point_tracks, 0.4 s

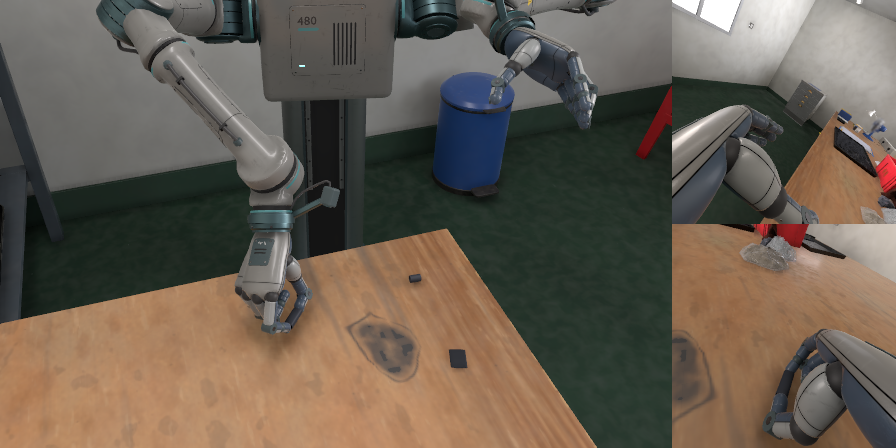R -59 140 976, 33 80 49, -41 59 -69, 10, tips 17 26 104, 17 69 105, 7 33 77, -8 30 69, -17 31 62. L 265 -158 889, -32 82 -48, -93 -19 30, 93, tips 15 10 122, 21 -103 119, 4 -105 123, -13 -106 119, -28 -102 98. Camera 746, 0 -77 -64
0: (261.4, 255.8, 0.916)
1: (298.3, 314.6, 0.986)
2: (288.8, 329.1, 0.965)
3: (0.017, 0.026, 0.104)
4: (0.017, 0.069, 0.105)
5: (0.007, 0.033, 0.077)
6: (-0.008, 0.030, 0.069)
7: (-0.017, 0.031, 0.062)
10: (555.7, 36.7, 0.946)
11: (496.1, 94.7, 0.906)
12: (585.7, 106.8, 0.872)
13: (0.015, 0.010, 0.122)
14: (0.021, -0.103, 0.119)
15: (0.004, -0.105, 0.123)
16: (-0.013, -0.106, 0.119)
17: (-0.028, -0.102, 0.098)

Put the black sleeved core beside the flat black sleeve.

0: (264.7, 253.6, 0.913)
1: (301.1, 312.9, 0.982)
2: (293.2, 326.0, 0.964)
3: (0.017, 0.028, 0.103)
4: (0.018, 0.067, 0.104)
5: (0.007, 0.034, 0.078)
6: (-0.009, 0.029, 0.069)
7: (-0.017, 0.031, 0.063)
10: (555.7, 37.1, 0.946)
11: (496.1, 95.2, 0.906)
12: (585.7, 107.2, 0.872)
